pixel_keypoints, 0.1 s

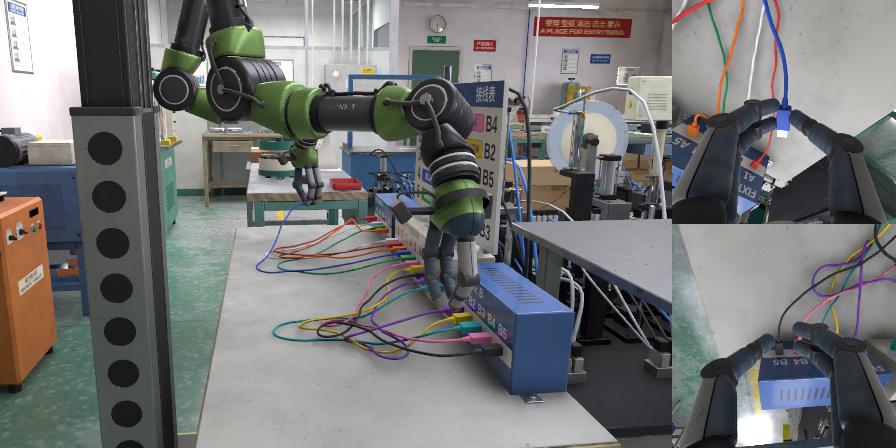R 149 91 747, -2 95 30, -24 -30 92, 19, tips 0 -19 145, 12 18 147, -12 17 147. L -75 -66 1533, 8 99 14, -60 -6 79, 9, tips 0 13 144, 12 -13 146, -12 -13 146. Base. Camera 383, 0 -98 -22

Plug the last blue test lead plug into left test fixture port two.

R619470500619612497604592503t500500500i500500500m500500500 L495395507498462506500462509t500474485i500523489m500522490 B500500500
